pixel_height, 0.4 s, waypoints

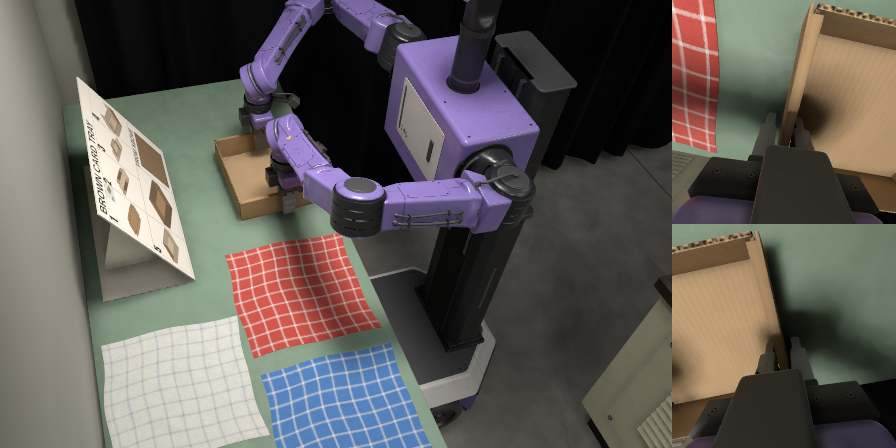R -125 1159 1279, -3 100 7, -37 -7 93, 21. L -42 1162 1071, 2 100 -3, -37 4 93, 24. Base. Camera 1185, 5 75 66, 100 -7 0

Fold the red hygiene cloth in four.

R257141026492500497500 L286202023500500500500 B500500500
